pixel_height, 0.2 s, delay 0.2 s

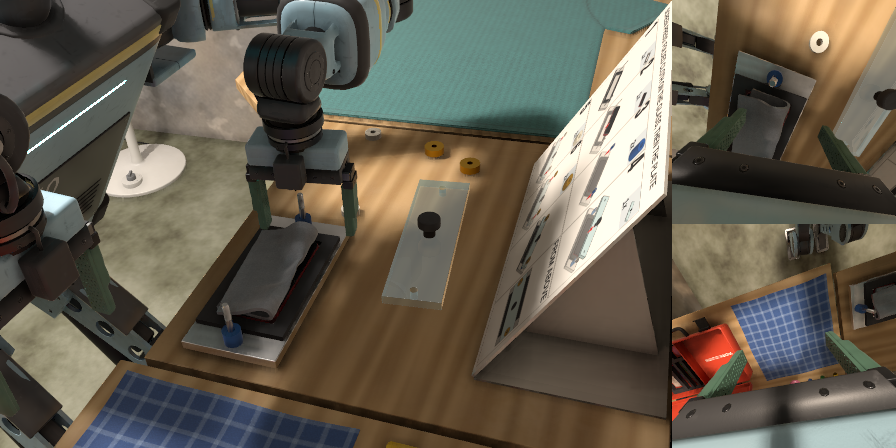R -276 443 448, 0 100 0, 43 0 90, 110. L -88 568 765, 0 100 0, 97 0 -24, 101. Camera 635, -6 60 80, 100 9 0

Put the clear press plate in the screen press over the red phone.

L307214076500497500500
